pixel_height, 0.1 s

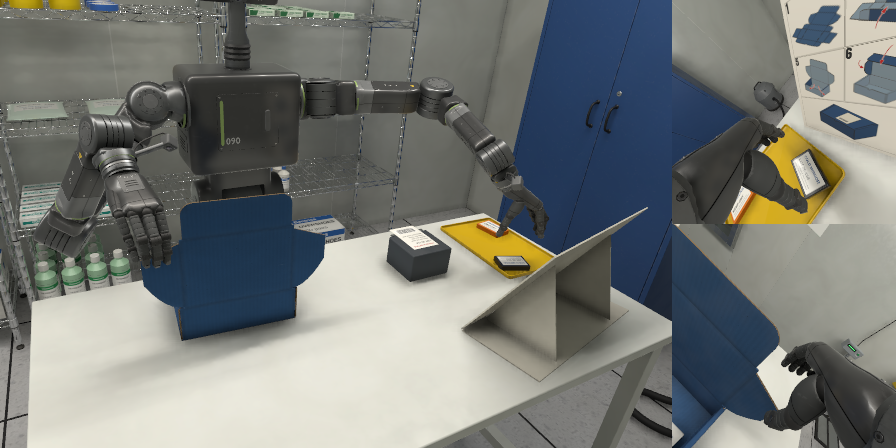R -285 435 730, 12 98 -16, 61 -20 -77, 71, tips 15 4 125, 21 90 126, 4 89 126, -12 90 122, -27 91 109. L 515 552 1122, 0 100 0, -100 0 -9, 95, tips 15 8 124, 21 -102 125, 4 -101 125, -13 -102 122, -28 -102 104. Base. Camera 658, 3 45 89, 100 -6 0

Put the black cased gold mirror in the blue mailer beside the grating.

R153250223500500500499t500501500m500499500r500500500l499501499 L516245065500499500499t500499500i500500500m500499500r500501500l500500500 B500500500
